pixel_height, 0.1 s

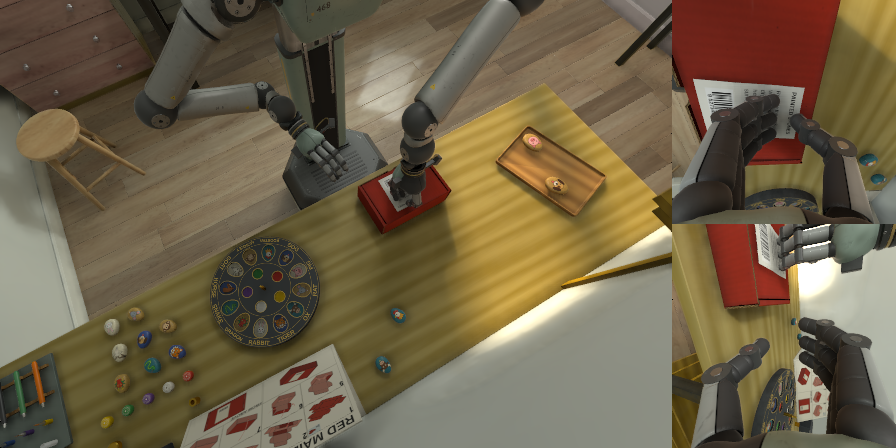R -31 845 460, 64 35 -68, 16 -93 -32, 34, tips 0 -26 145, 23 25 147, 0 25 147, -23 25 147. L 171 882 395, 5 100 -9, 48 -10 -87, 14, tips 0 16 145, 23 -14 147, 0 -16 147, -23 -16 147. Base. Camera 976, -3 94 34, 100 4 0

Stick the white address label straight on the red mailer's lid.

R330173132500500500511t500494500i500505500m500504500r500505500 L403194089500500500506t500500500i500491503m500494501r500498501 B500500500
